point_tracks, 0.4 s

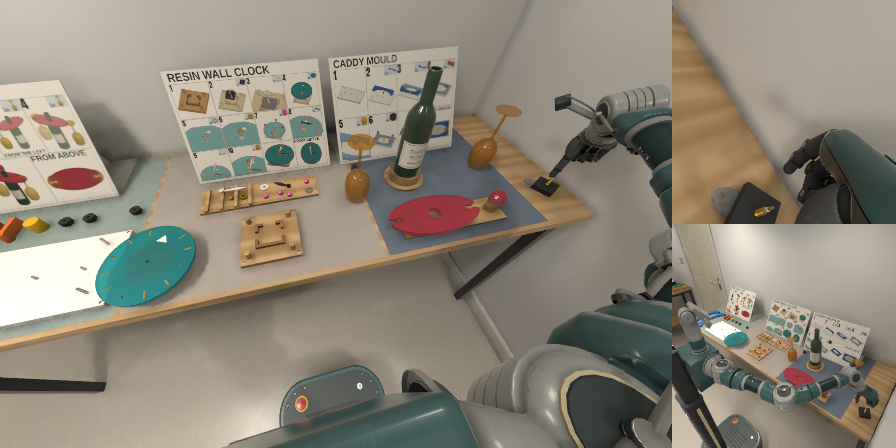R 632 -164 630, 1 61 79, 77 -51 39, 48, tips 15 4 125, 15 89 125, 6 44 74, -10 40 66, -21 39 59. Base. Head -14 53. Camera 492, 0 -60 -80
0: (599.1, 123.9, 0.535)
1: (555.1, 170.0, 0.617)
2: (564.2, 160.0, 0.643)
3: (0.015, 0.004, 0.125)
4: (0.015, 0.089, 0.125)
5: (0.006, 0.044, 0.074)
6: (-0.010, 0.040, 0.066)
7: (-0.021, 0.039, 0.059)
base: (0.000, 0.000, 0.000)
head: (-0.240, 0.921)

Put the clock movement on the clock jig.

0: (597.3, 129.1, 0.545)
1: (554.3, 173.7, 0.627)
2: (563.2, 163.8, 0.653)
4: (0.015, 0.090, 0.125)
head: (-0.238, 0.920)
